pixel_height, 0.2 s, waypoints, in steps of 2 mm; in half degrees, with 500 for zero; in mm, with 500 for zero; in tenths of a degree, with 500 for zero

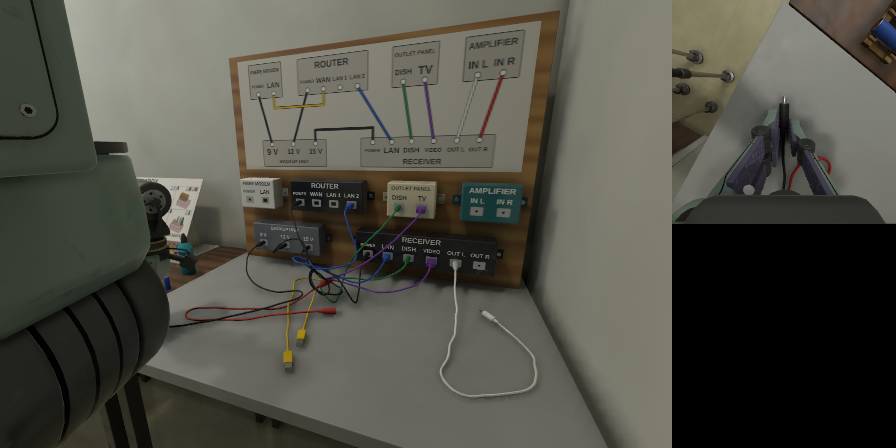R -368 330 531, -9 100 -3, -23 0 97, 11. Base. Camera 1130, 0 25 97, 100 2 0

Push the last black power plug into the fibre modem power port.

R150307415501504500490 B500500500
